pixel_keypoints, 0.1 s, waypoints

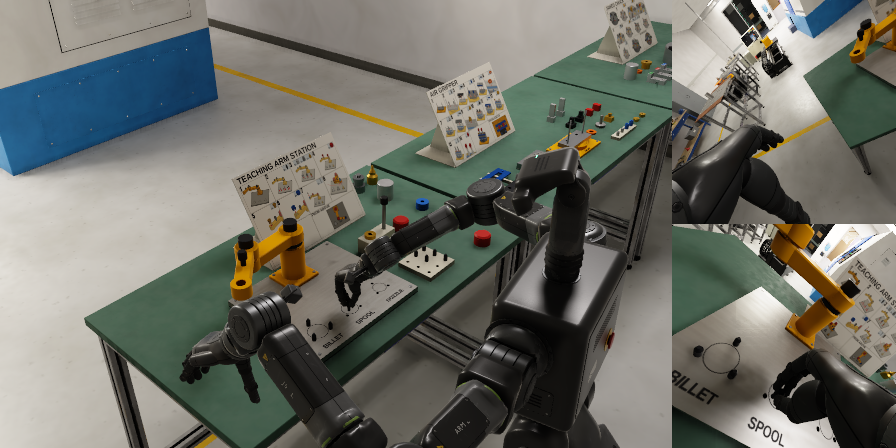R 36 208 1865, 4 84 53, -73 -34 59, 2, tips 15 39 124, 24 56 125, 6 56 125, -10 42 56, -22 41 51. L -184 269 1182, 3 85 53, 83 28 -49, 96, tips 15 12 123, 21 -106 124, 4 -106 125, -13 -107 122, -28 -104 102. Base. Camera 1234, -3 -85 -53

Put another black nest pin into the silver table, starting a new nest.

R509562498512618499508615497t502515495i498492498m500494497r500499500l501499500 L383654500418755500367715500 B500500500
